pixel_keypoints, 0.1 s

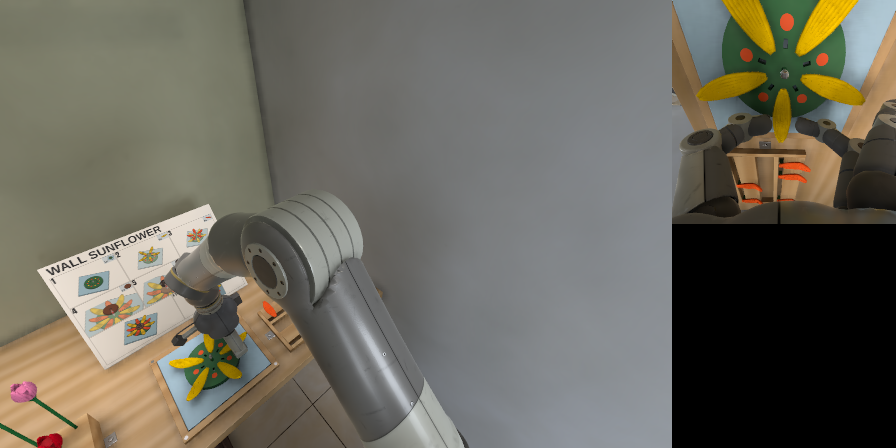R -283 318 762, 4 76 65, -70 -44 56, 28, tips 0 -27 158, 30 123 158, 0 24 160, -30 124 157. Base. Camera 751, 0 -80 -60

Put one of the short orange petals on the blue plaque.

R381628487400675484390656490t500500500i500501499m500500500r500500500 B500500500
